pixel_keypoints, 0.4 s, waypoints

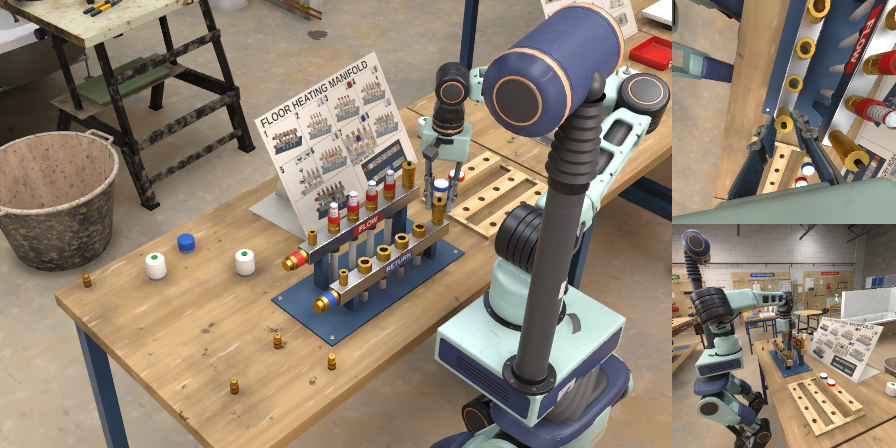R 221 -50 1849, -1 79 62, -97 -16 18, 28. Base. Camera 1253, 0 -78 -62

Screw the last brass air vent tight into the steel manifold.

R606392500604467498599459501
